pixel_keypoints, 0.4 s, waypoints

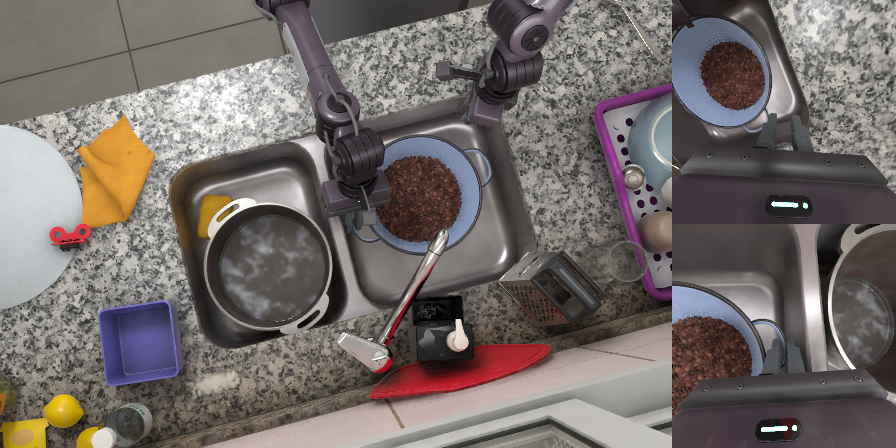R 30 0 1360, -3 55 83, -96 23 -19, 8. L 233 -198 1281, -13 16 98, 23 -96 19, 20. Camera 1449, 1 -10 -99

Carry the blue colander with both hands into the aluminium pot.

R520472498531522498522532498 L652303517635322515622348515
